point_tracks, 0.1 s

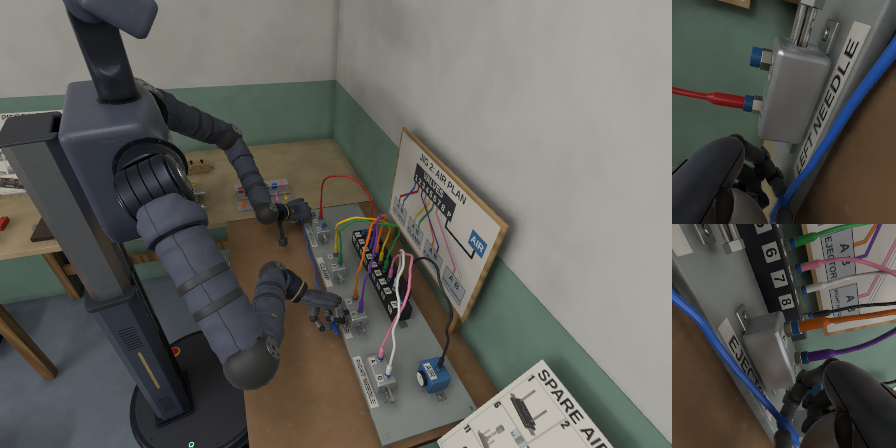R -1 279 938, 31 95 10, 94 -32 11, 0, tips 18 35 105, 20 56 107, 6 44 64, -10 42 57, -22 41 52. L -127 -21 1334, -5 17 98, -94 32 -10, 1, tips 17 -34 106, 20 -56 107, 7 -44 70, -10 -41 62, -22 -40 56. Base. Camera 843, 4 -78 -63
0: (320.4, 286.5, 0.927)
1: (331.1, 330.0, 0.937)
2: (338.3, 327.3, 0.940)
3: (0.018, 0.035, 0.105)
4: (0.020, 0.056, 0.107)
5: (0.006, 0.044, 0.064)
6: (-0.010, 0.042, 0.057)
7: (-0.022, 0.041, 0.052)
10: (299.7, 211.1, 1.216)
11: (298.5, 218.3, 1.333)
12: (303.8, 216.6, 1.335)
13: (0.017, -0.034, 0.106)
14: (0.020, -0.056, 0.107)
15: (0.007, -0.044, 0.070)
16: (-0.010, -0.041, 0.062)
17: (-0.022, -0.040, 0.056)
base: (0.000, 0.000, 0.000)

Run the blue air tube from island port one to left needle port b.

0: (321.2, 284.8, 0.916)
1: (331.4, 327.7, 0.934)
2: (338.5, 325.2, 0.936)
3: (0.020, 0.053, 0.095)
4: (0.023, 0.039, 0.096)
5: (0.006, 0.045, 0.064)
6: (-0.010, 0.043, 0.056)
7: (-0.021, 0.041, 0.052)
10: (299.4, 207.5, 1.214)
11: (298.5, 216.7, 1.330)
12: (303.6, 215.0, 1.332)
13: (0.020, -0.053, 0.095)
14: (0.022, -0.039, 0.096)
15: (0.007, -0.044, 0.067)
16: (-0.010, -0.041, 0.059)
17: (-0.022, -0.040, 0.055)
